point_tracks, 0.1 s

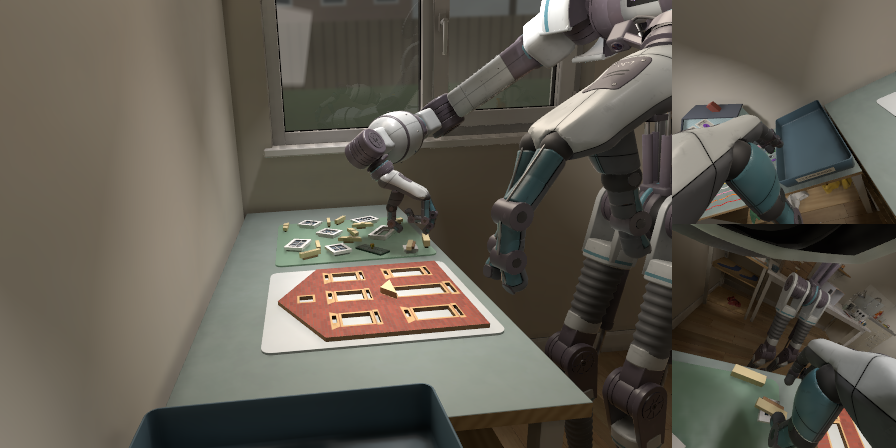R 205 15 1231, 5 96 26, 95 3 -30, 30, tips 25 25 144, 23 96 149, 9 54 92. L 206 24 396, 5 96 26, 95 -12 28, 119, tips 21 13 152, 30 -130 154, 6 -130 154. Base. Camera 418, -5 -96 -26
0: (410.1, 185.0, 1.200)
1: (401.2, 228.4, 1.239)
2: (419.9, 229.0, 1.224)
3: (0.025, 0.025, 0.144)
4: (0.023, 0.096, 0.149)
5: (0.009, 0.054, 0.092)
10: (585.7, 108.2, 0.364)
11: (633.3, 239.6, 0.415)
12: (504.5, 261.8, 0.376)
13: (0.021, 0.013, 0.152)
14: (0.030, -0.130, 0.154)
15: (0.006, -0.130, 0.154)
base: (0.000, 0.000, 0.000)

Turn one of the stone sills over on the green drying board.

0: (410.2, 185.1, 1.200)
1: (392.6, 228.2, 1.246)
2: (429.0, 229.4, 1.217)
3: (0.023, -0.010, 0.153)
4: (0.022, 0.128, 0.154)
10: (585.7, 108.5, 0.364)
11: (633.3, 239.9, 0.415)
12: (504.5, 262.1, 0.376)
